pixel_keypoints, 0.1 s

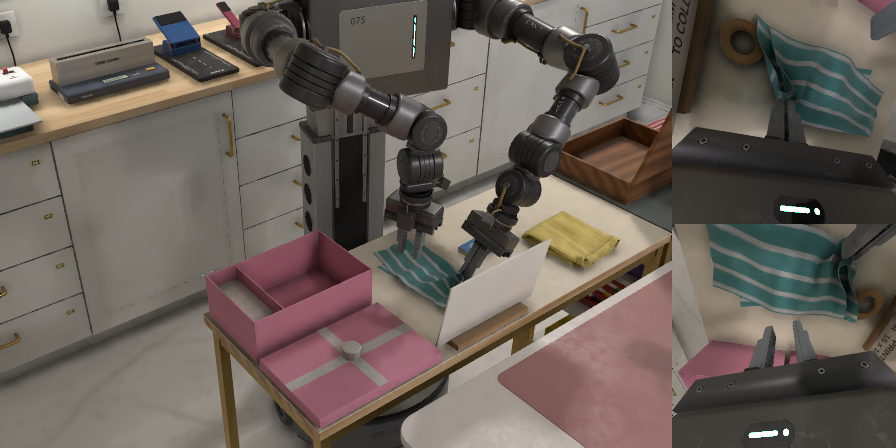R 154 54 1700, -4 81 58, 84 34 -41, 26. L 281 100 1737, -46 83 32, -63 -55 55, 2. Base. Camera 1053, -1 -84 -54

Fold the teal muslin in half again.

R571456512555523510575531513 L658499500624563501634574499 B500500500
